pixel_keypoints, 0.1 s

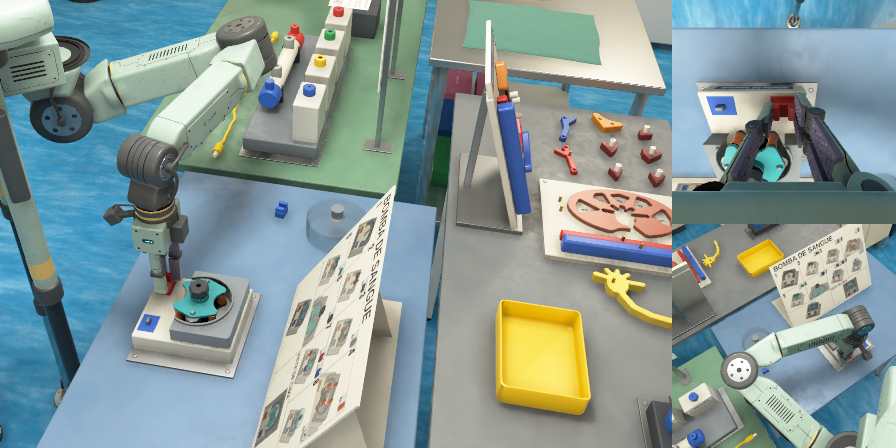R -293 91 1256, -5 75 66, 16 -64 75, 25. Base. Camera 975, 6 -75 -66

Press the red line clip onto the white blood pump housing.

R322498499327582507330570492 B500500500
